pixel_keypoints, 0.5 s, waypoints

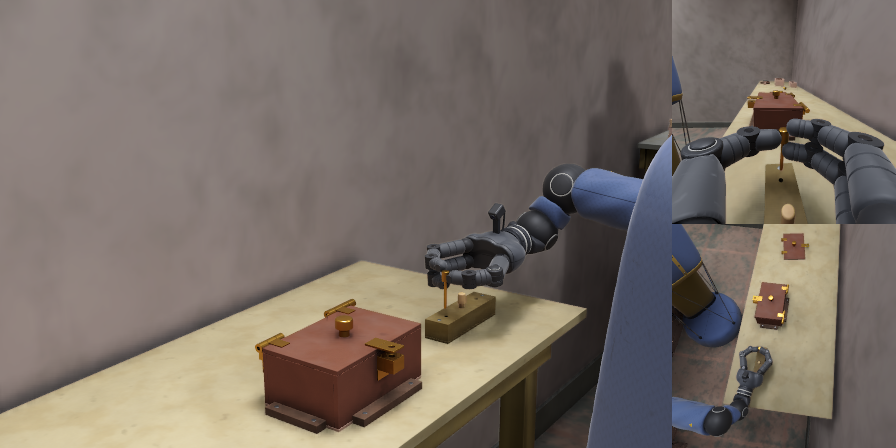R 175 87 1407, -72 28 -64, -69 -17 70, 3, tips 0 -15 158, 15 12 160, -15 9 159. Base. Camera 562, -2 -96 -26

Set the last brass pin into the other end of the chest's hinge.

R613480418564549439557542437t500508495i500491495m500495498 B500500500
